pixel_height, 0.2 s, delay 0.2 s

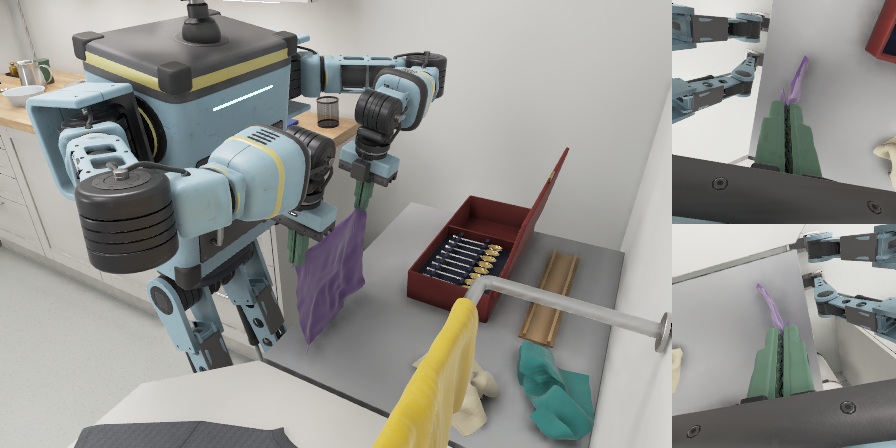R -82 505 753, -14 99 9, -84 -17 51, 2. L 41 506 952, -15 98 10, 84 18 -51, 2. Base. Camera 750, -1 50 86, 100 2 0

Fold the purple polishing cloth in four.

R309269225500500500498 L372213225500500500498 B500500500
